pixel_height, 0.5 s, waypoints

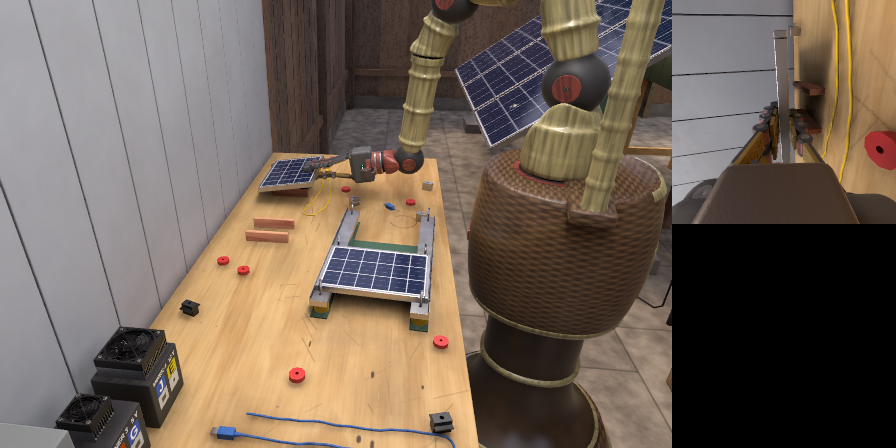R -74 517 1281, -98 17 12, 17 99 -3, 13. Base. Camera 584, 0 47 88, 100 1 0

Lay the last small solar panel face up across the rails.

R324162113500465503487 B500500500
